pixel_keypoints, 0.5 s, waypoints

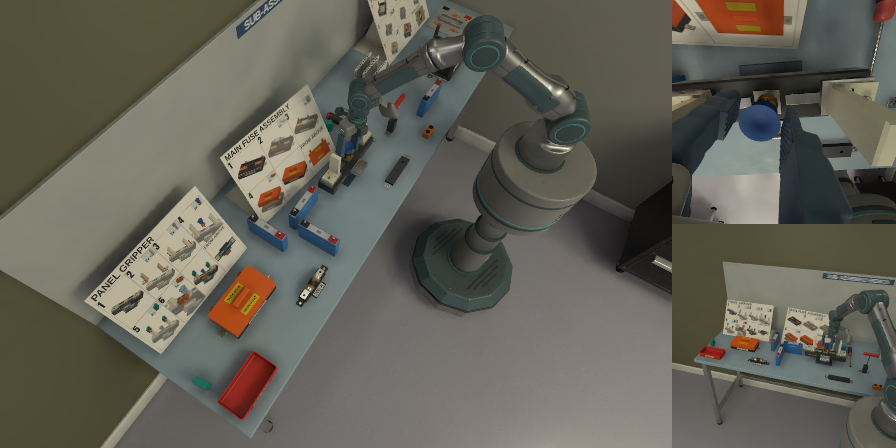R 61 -281 1519, -5 48 88, 80 -51 33, 50. Base. Camera 1334, 6 -47 -88

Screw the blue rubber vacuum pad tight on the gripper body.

R516347502509391499516370505 B500500500
